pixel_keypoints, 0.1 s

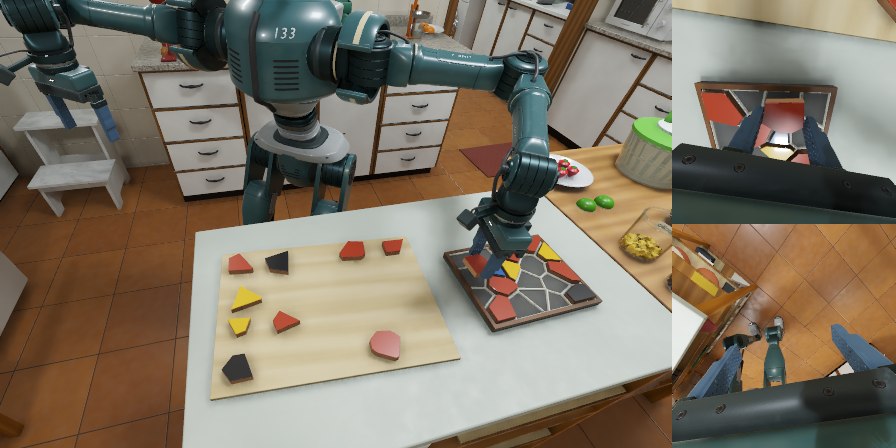R -511 -198 692, -4 72 69, -93 -29 24, 110. L 289 74 660, -5 72 69, -7 -70 71, 49. Base. Camera 1441, 5 -72 -69

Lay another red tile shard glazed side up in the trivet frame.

R225267500 L668492507639539503649576509 B500500500
